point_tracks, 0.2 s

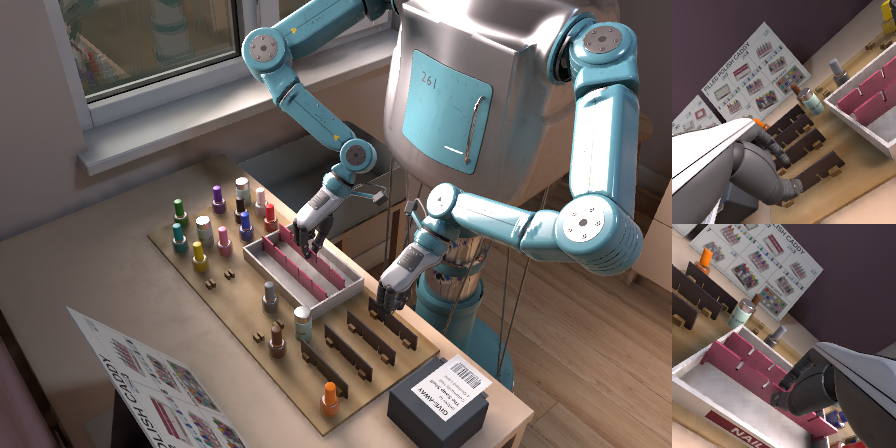R -53 58 1273, -10 81 57, -82 25 -51, 0, tips 15 41 125, 16 54 126, 7 45 63. L 105 158 1138, -8 80 60, 70 -38 61, 14, tips 15 -27 125, 15 -68 125, 6 -43 74. Base. Camera 922, 1 -76 -64
0: (314.4, 202.7, 1.205)
1: (313.5, 249.6, 1.278)
2: (305.4, 252.2, 1.268)
3: (0.015, 0.041, 0.125)
4: (0.016, 0.054, 0.126)
5: (0.007, 0.045, 0.063)
10: (400.9, 258.8, 1.067)
11: (397.5, 304.0, 1.148)
12: (385.8, 312.6, 1.128)
13: (0.015, -0.027, 0.125)
14: (0.015, -0.068, 0.125)
15: (0.006, -0.043, 0.074)
base: (0.000, 0.000, 0.000)

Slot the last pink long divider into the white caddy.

0: (314.4, 205.0, 1.207)
1: (313.6, 251.6, 1.281)
2: (305.3, 254.4, 1.271)
3: (0.016, 0.049, 0.121)
4: (0.017, 0.046, 0.123)
5: (0.007, 0.044, 0.063)
10: (400.9, 258.8, 1.066)
11: (397.6, 304.1, 1.148)
12: (385.9, 312.7, 1.128)
14: (0.015, -0.067, 0.125)
15: (0.007, -0.044, 0.074)
